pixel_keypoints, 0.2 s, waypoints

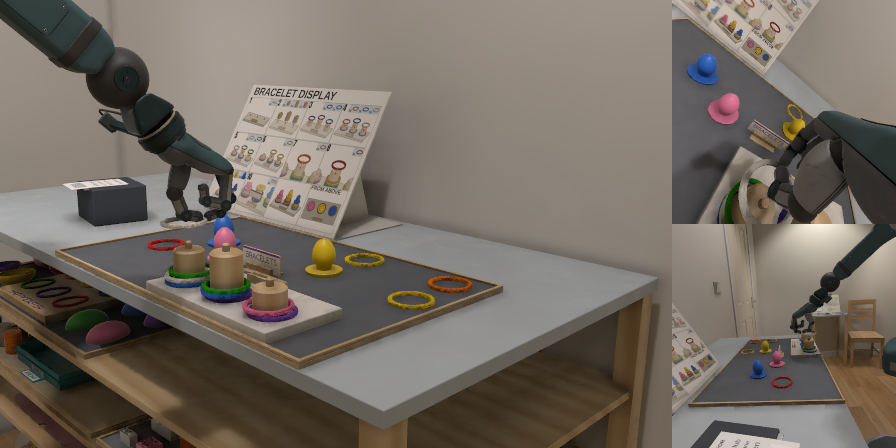R -184 1 1030, 0 97 24, 84 -13 53, 0, tips 18 37 106, 19 54 107, 7 43 65. Base. Camera 1135, 0 -97 -23

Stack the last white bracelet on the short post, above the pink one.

R386372458383504460397502458t501503498i501497499m500500500 B500500500
